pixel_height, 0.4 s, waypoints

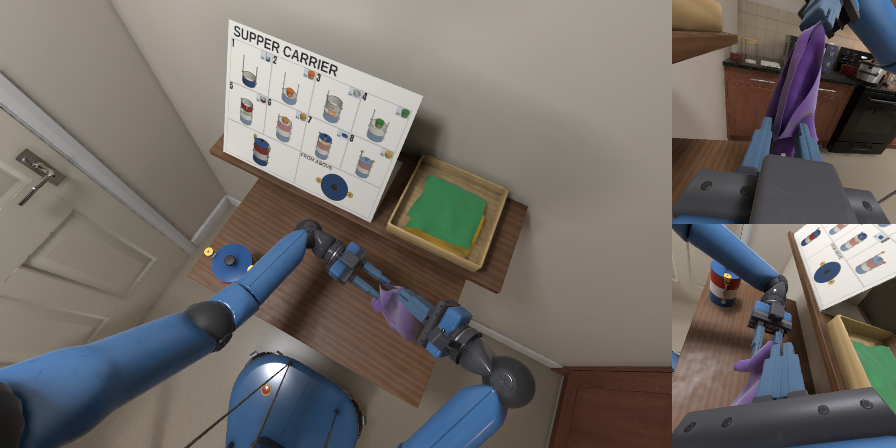R 157 674 130, -55 47 68, 38 -59 71, 2. L 120 790 175, 80 8 -59, -60 0 -80, 31. Base. Camera 1037, 2 92 40, 100 -2 0

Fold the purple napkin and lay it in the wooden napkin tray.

R406296363500500500501 L378287247500501500494 B500500500
